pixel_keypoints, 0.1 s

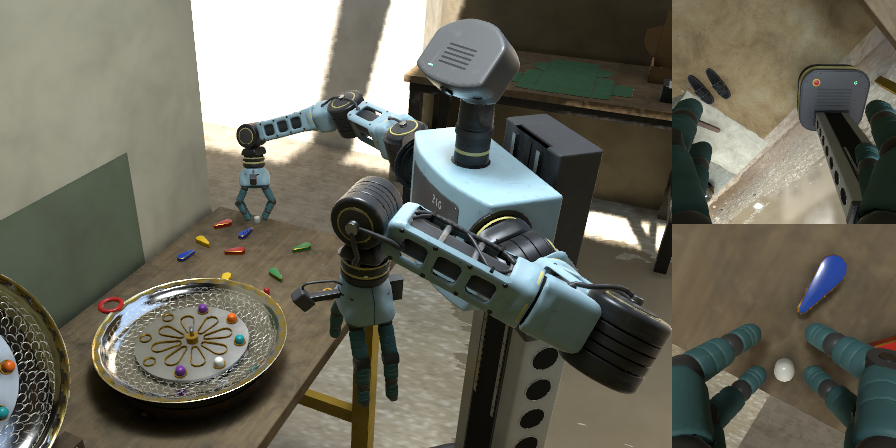R -221 -26 1807, 2 97 24, -100 4 -8, 30, tips 19 -24 131, 19 23 131, -19 23 131, -19 -22 131. L 34 177 860, -1 86 50, -27 -49 83, 112, tips 19 66 131, 19 -66 131, -19 -66 131, -19 66 131. Base. Camera 919, 1 -87 -50

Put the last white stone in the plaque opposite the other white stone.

R418427503428489504413490504t500504500i500496500m500495500r500506500 L527587500
